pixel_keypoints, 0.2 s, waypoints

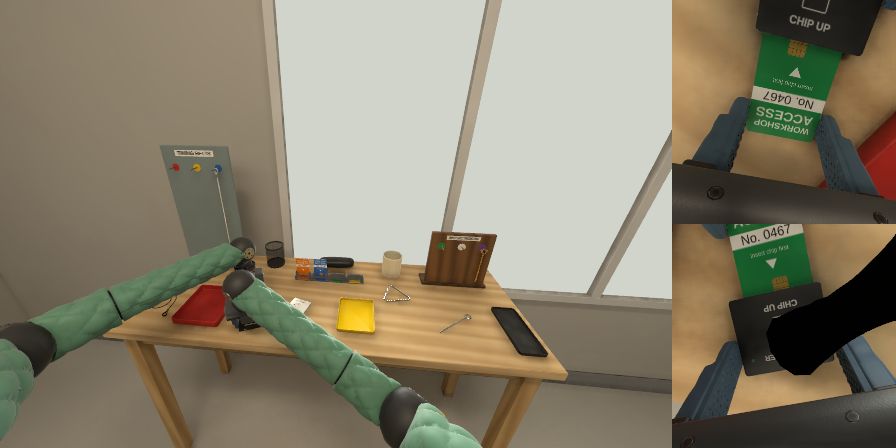R -282 318 822, -11 72 68, 95 -12 28, 69. L -309 281 911, 2 94 35, -95 12 -27, 54. Camera 649, 0 -91 -41

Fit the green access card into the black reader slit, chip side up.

R408616502401648503426640500 L410571500402618498427611503
